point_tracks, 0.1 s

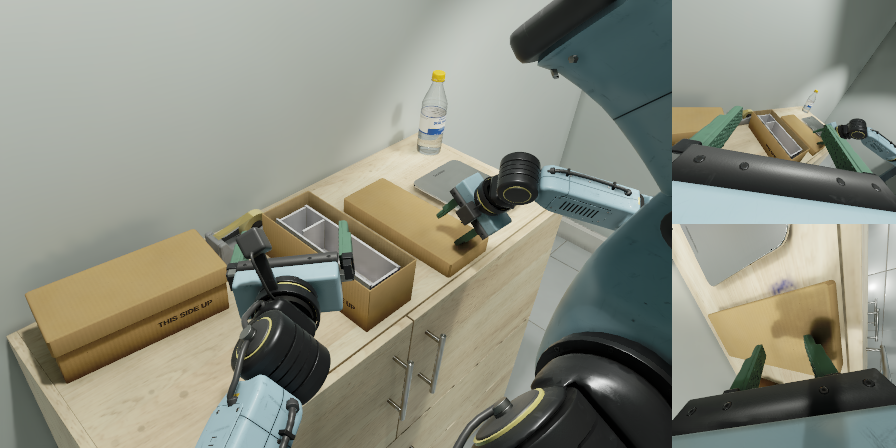R 233 5 1178, -38 40 84, 53 83 -15, 54. L -51 16 720, 0 -52 85, 99 -11 -6, 110. Camera 782, 2 -79 -61
0: (487.0, 199.8, 1.078)
1: (440.9, 210.1, 1.184)
2: (461.6, 240.8, 1.172)
10: (286.8, 298.1, 0.617)
11: (346.3, 230.8, 0.716)
12: (241.6, 241.9, 0.724)

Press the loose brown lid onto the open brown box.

0: (486.7, 200.0, 1.079)
1: (440.7, 210.3, 1.185)
2: (461.7, 241.4, 1.173)
10: (286.7, 297.8, 0.618)
11: (346.2, 230.6, 0.716)
12: (241.5, 241.7, 0.724)
